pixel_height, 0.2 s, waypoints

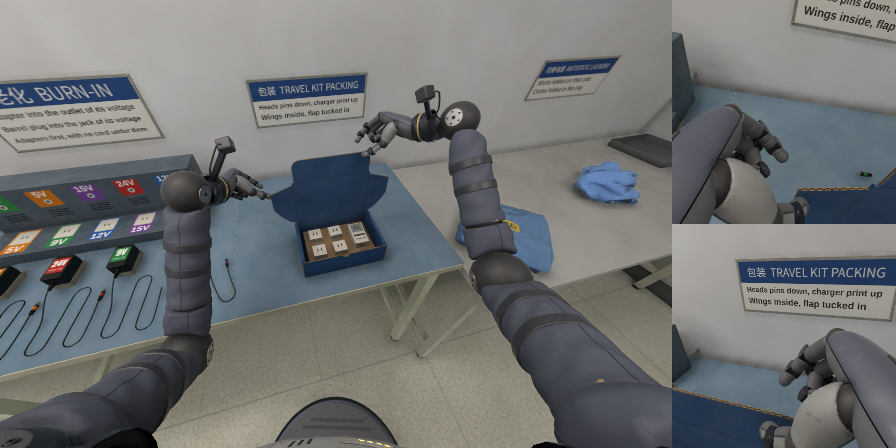R 69 276 551, -73 69 0, -25 -26 93, 23, tips 15 21 124, 15 73 126, 7 43 74, -10 40 66, -21 39 60. L -197 368 482, 58 71 41, 57 0 -82, 23, tips 15 -21 124, 15 -73 125, 7 -44 74, -10 -40 66, -22 -39 59. Head 1 46. Camera 588, 0 72 70, 100 0 0

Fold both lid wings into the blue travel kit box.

R358148304500500500495t501504501i500495500m500500500l500500500 L262189220500500500501t500501500i500500500r500500500l500500499
